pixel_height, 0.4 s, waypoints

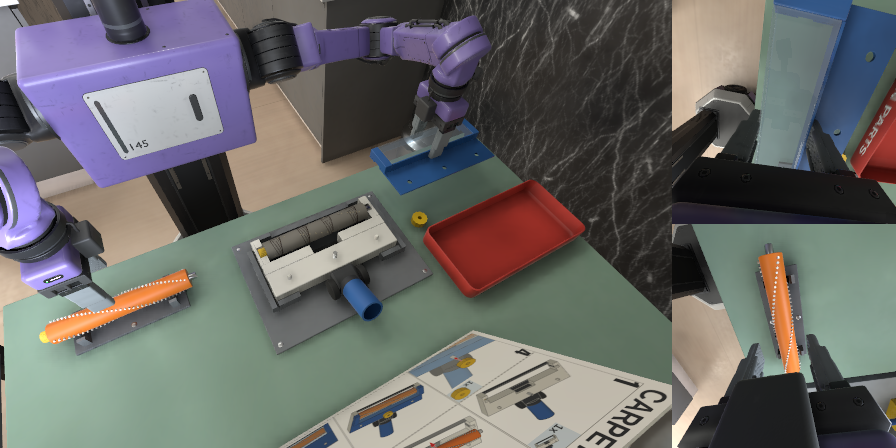R -320 482 209, 0 100 0, 48 0 -88, 56. L 222 516 566, -1 100 0, 48 0 -88, 56. Base. Camera 599, 4 83 56, 100 -5 0

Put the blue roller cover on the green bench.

R095282117 L423156027501500499490 B500500500
